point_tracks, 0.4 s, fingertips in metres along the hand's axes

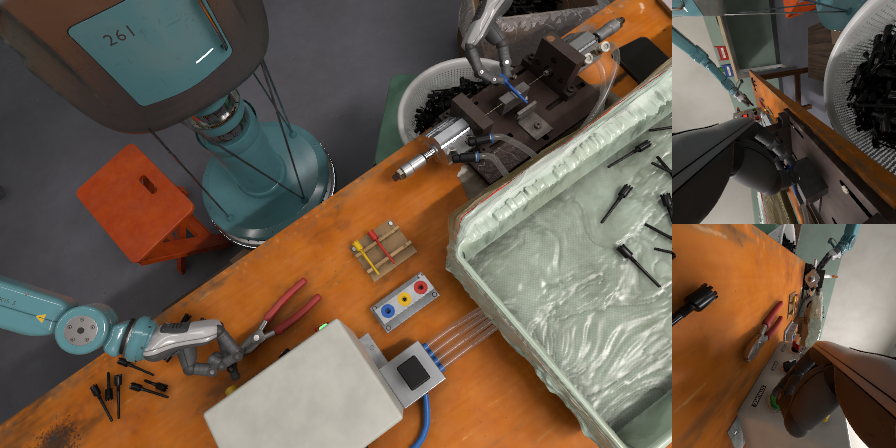R -166 242 654, 55 80 25, 82 -57 3, 0, tips 21 44 80, 18 48 125, 6 44 74. L 310 -280 769, 54 81 23, 83 -56 2, 5, tips 15 -36 124, 22 -55 125, 5 -56 125. Camera 1448, -16 -34 -93
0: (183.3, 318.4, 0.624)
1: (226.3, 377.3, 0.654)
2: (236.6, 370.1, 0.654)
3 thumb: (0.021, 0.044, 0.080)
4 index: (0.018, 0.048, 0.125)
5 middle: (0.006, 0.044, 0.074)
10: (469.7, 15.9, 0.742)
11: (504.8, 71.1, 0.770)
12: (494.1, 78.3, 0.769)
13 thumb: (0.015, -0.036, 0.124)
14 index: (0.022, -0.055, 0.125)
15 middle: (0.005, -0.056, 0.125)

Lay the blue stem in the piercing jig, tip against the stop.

0: (183.4, 318.3, 0.624)
1: (226.3, 377.3, 0.654)
2: (236.6, 370.0, 0.654)
10: (468.2, 22.5, 0.756)
11: (503.5, 76.5, 0.778)
12: (494.9, 82.3, 0.778)
13 thumb: (0.016, -0.046, 0.121)
14 index: (0.020, -0.048, 0.123)
15 middle: (0.005, -0.053, 0.123)
